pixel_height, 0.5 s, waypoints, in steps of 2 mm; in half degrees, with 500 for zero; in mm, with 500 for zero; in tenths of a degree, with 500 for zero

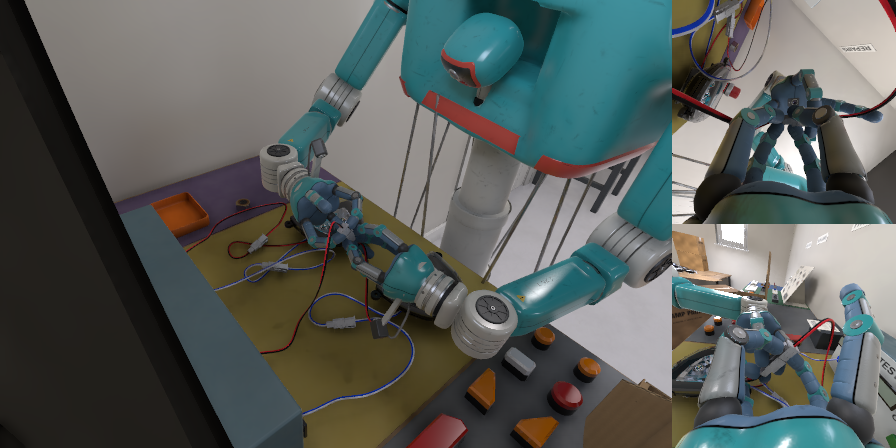R 31 367 435, 57 0 -82, -68 56 -47, 8, tips 0 -10 109, 76 0 121, 0 12 111, -82 0 119. L 43 396 450, -76 -9 64, -62 -16 -76, 10, tips 0 15 123, 9 0 121, 0 -9 121, -15 0 123. Base. Camera 1403, 2 63 78, 100 -3 0

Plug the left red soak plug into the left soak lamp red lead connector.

R347230520500500500492t500512491i500500500m500479482r498500498 L354239504500500500490t500489494i490500495m500510495r515500492 B500500500
